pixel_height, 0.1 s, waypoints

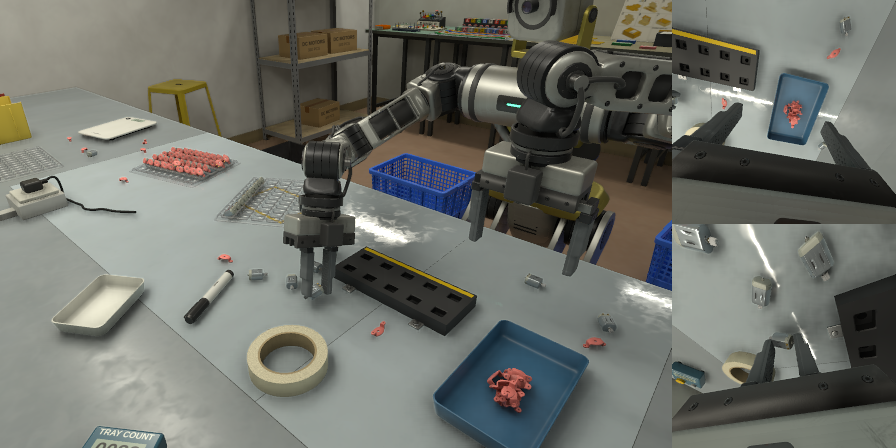R -39 456 616, -7 93 -35, 82 26 52, 27. L 227 303 490, 0 100 0, 73 0 -68, 110. Base. Camera 486, -1 48 88, 100 2 0

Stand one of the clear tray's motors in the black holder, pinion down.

R316290022500500500473 L520245182 B500500500
